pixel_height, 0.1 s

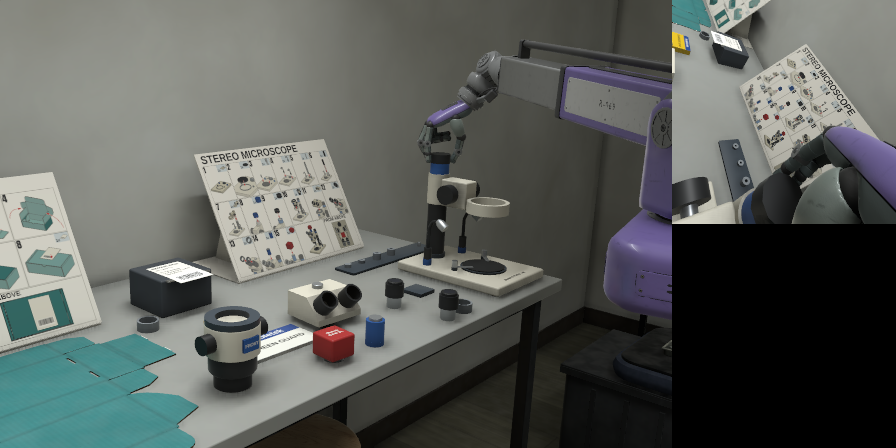R 249 268 1724, 0 100 0, -100 0 7, 40, tips 15 19 122, 24 75 123, 6 74 123, -9 30 75, -17 31 66. Base. Camera 530, 1 24 97, 100 -3 0

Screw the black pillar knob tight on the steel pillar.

R439156262500543500485t502515497i499490499m500490498r500499497l501499496 B500500500
